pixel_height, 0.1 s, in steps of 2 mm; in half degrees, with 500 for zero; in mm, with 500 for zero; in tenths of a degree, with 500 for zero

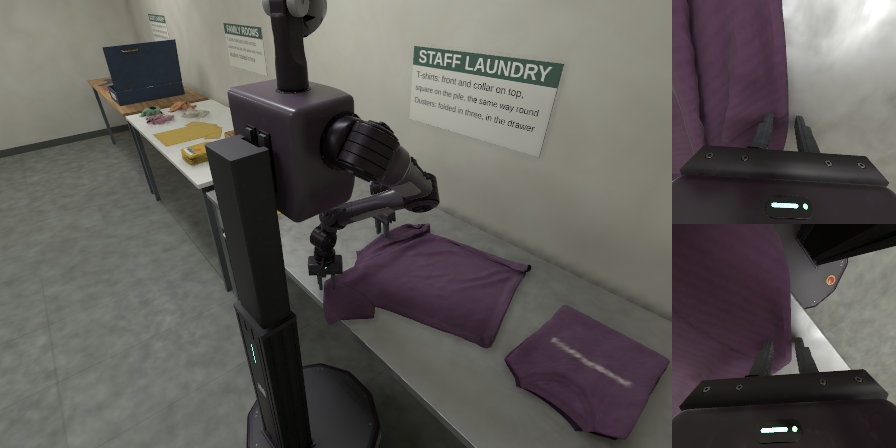R -63 877 990, 0 100 9, -100 0 -3, 30. L 157 874 1298, 7 100 6, -63 0 77, 31. Base. Camera 1693, -2 54 84, 100 4 0

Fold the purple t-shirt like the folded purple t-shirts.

R326285408 L381232409500500500500 B500500500
